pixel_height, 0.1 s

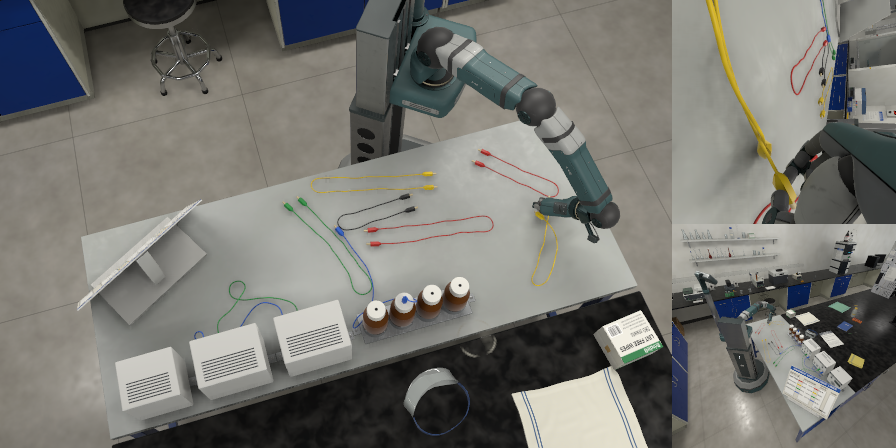R 583 1911 920, 11 79 61, -99 6 9, 2, tips 18 35 106, 18 59 107, 6 45 63. Base. Camera 1943, -3 91 41, 100 3 0

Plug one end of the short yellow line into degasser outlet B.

R549197064511482479498t500510495i502489494m500500500 B500500500
